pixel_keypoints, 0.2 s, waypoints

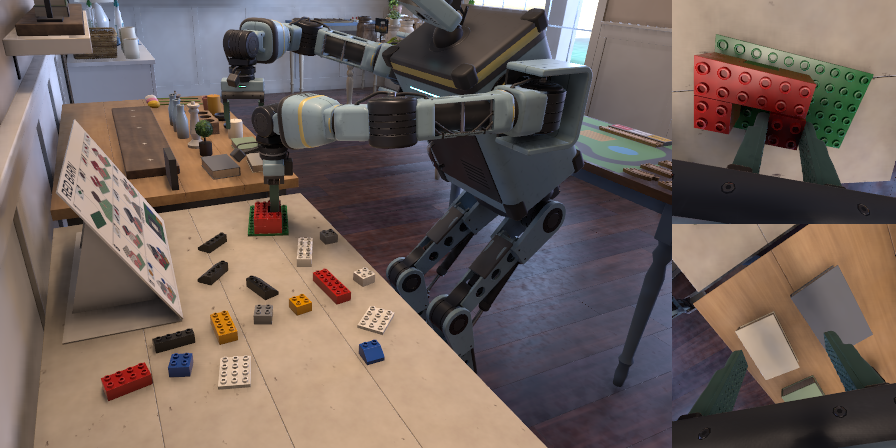R -249 -273 1412, -3 90 43, -99 2 -12, 77. L -150 -50 1262, -3 90 44, -12 -44 89, 30. Base. Camera 561, 3 -90 -44

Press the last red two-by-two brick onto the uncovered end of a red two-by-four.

L437405504438471493438477514 B500500500
